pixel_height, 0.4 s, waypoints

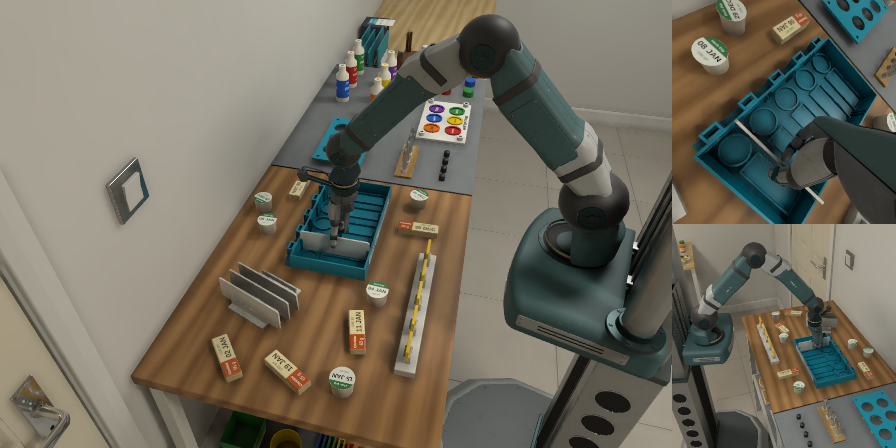R -10 815 879, -14 80 -59, 20 60 77, 0, tips 18 40 124, 18 59 108, 6 43 74. Base. Camera 866, -1 65 76, 100 1 0

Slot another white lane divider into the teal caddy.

R335237063500500500510t499484495i500500500m501500499 B500500500
